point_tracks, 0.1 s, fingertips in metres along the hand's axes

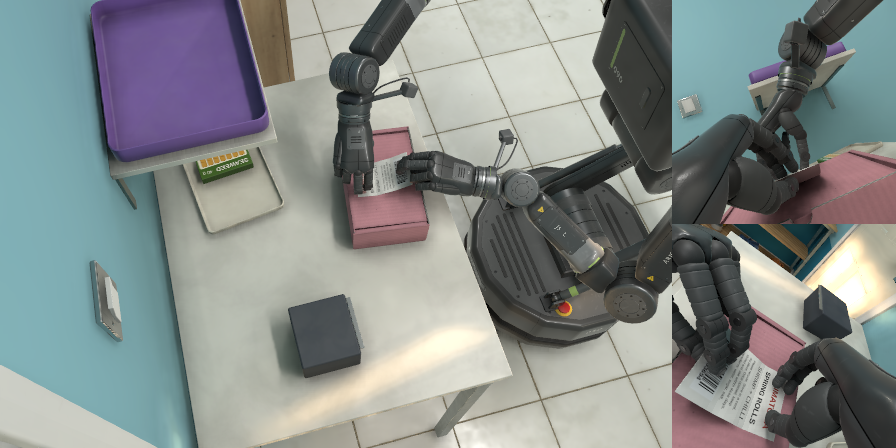R 51 -94 1335, 0 44 90, 2 90 -44, 24, tips 16 26 125, 24 65 126, 6 66 125, -10 41 66, -21 39 59. L 138 -110 1325, -79 2 61, 59 28 76, 3, tips 15 -37 124, 23 -54 125, 6 -55 125, -10 -41 56, -21 -41 51. Base. Camera 1249, -2 -44 -90
0: (362.4, 143.5, 1.227)
1: (360.0, 166.6, 1.345)
2: (360.8, 185.8, 1.325)
3 thumb: (0.016, 0.026, 0.125)
4 index: (0.024, 0.065, 0.126)
5 middle: (0.006, 0.066, 0.125)
6 ring: (-0.010, 0.041, 0.066)
7 little: (-0.021, 0.039, 0.059)
10: (458.7, 163.1, 1.252)
11: (407.1, 169.8, 1.333)
12: (401.2, 165.8, 1.316)
13 thumb: (0.015, -0.037, 0.124)
14 index: (0.023, -0.054, 0.125)
15 middle: (0.006, -0.055, 0.125)
16 ring: (-0.010, -0.041, 0.056)
17 little: (-0.021, -0.041, 0.051)
base: (0.000, 0.000, 0.000)

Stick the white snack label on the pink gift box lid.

0: (362.4, 145.3, 1.234)
1: (360.3, 168.0, 1.352)
2: (361.1, 186.9, 1.333)
3 thumb: (0.015, 0.029, 0.124)
4 index: (0.024, 0.067, 0.126)
6 ring: (-0.011, 0.041, 0.066)
10: (454.4, 160.8, 1.242)
11: (409.8, 170.8, 1.338)
12: (398.6, 165.6, 1.314)
13 thumb: (0.015, -0.031, 0.124)
14 index: (0.023, -0.061, 0.125)
15 middle: (0.006, -0.061, 0.125)
16 ring: (-0.010, -0.041, 0.060)
17 little: (-0.022, -0.040, 0.054)
